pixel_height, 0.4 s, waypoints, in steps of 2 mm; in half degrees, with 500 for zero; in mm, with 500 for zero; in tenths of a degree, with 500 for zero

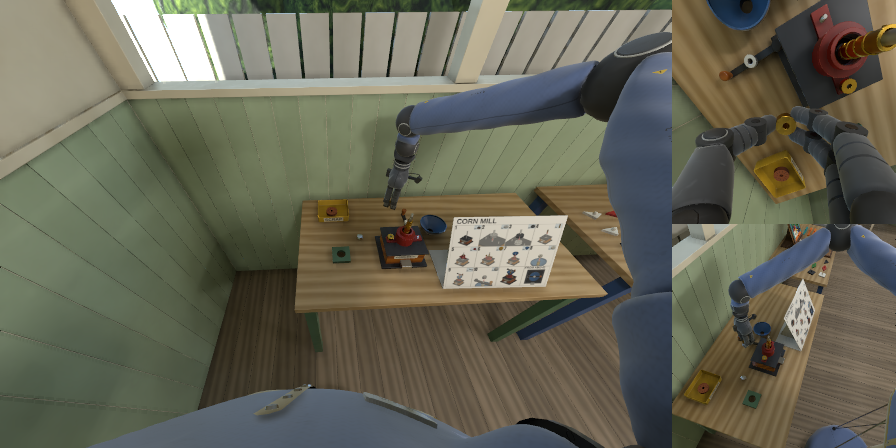R 242 654 724, -1 100 1, -46 1 -89, 15, tips 0 -20 176, 15 18 178, -15 17 178. Base. Camera 1614, 0 74 67, 100 0 0

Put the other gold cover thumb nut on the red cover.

R411196518499426499485t500508497i500494497m500493497 B500500500
